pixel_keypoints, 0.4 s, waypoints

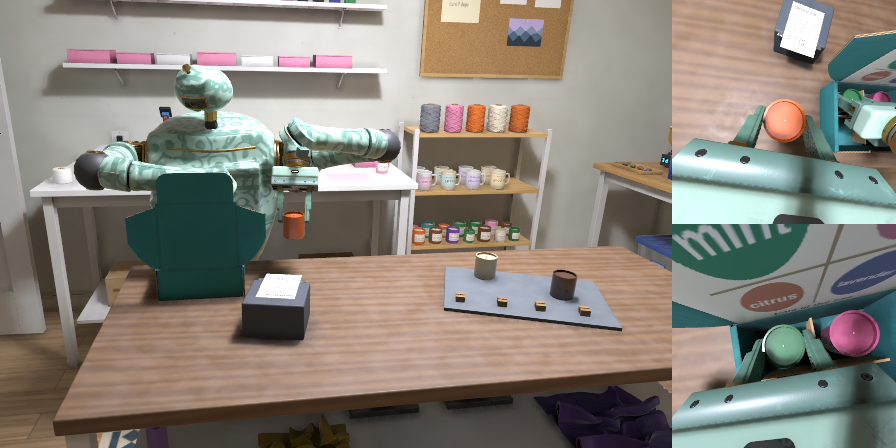R -265 107 1184, 8 97 -22, -98 4 -17, 52. L -101 -16 1237, -2 97 -26, -100 -3 -2, 51. Base. Camera 528, 2 -95 -31

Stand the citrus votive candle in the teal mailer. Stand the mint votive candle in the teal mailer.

R382492498400566500365569499 L459418500443488500470489500 B500500500
